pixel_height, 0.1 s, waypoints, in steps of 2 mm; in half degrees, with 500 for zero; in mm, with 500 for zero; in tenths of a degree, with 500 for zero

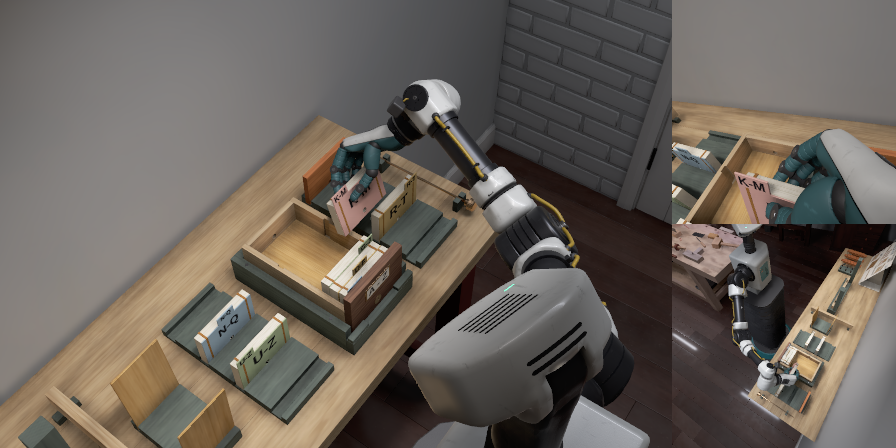R -39 1080 951, -32 70 -64, -83 11 54, 14, tips 16 33 124, 21 63 125, 4 61 125, -12 58 121, -28 60 109. Base. Camera 2123, -4 78 63, 100 6 0

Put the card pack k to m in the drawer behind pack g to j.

R319229518498499498486t502525489i499486495m500492497r500496499l500500500 B500500500
